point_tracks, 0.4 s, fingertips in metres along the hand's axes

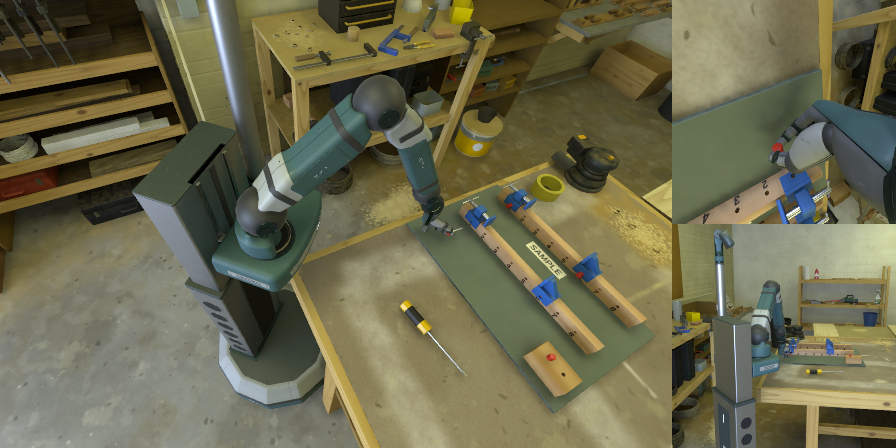R 364 25 1072, 78 54 30, -32 -7 95, 3, tips 16 34 124, 16 59 125, 7 45 63. Base. Camera 915, 5 -58 -81
0: (421.4, 210.2, 1.035)
1: (449.9, 231.1, 1.061)
2: (445.3, 230.4, 1.083)
3 thumb: (0.016, 0.034, 0.124)
4 index: (0.016, 0.059, 0.125)
5 middle: (0.007, 0.045, 0.063)
base: (0.000, 0.000, 0.000)

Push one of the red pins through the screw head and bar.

0: (419.5, 210.3, 1.043)
1: (447.7, 230.2, 1.071)
2: (443.7, 229.8, 1.090)
3 thumb: (0.016, 0.038, 0.123)
4 index: (0.016, 0.054, 0.124)
5 middle: (0.007, 0.044, 0.065)
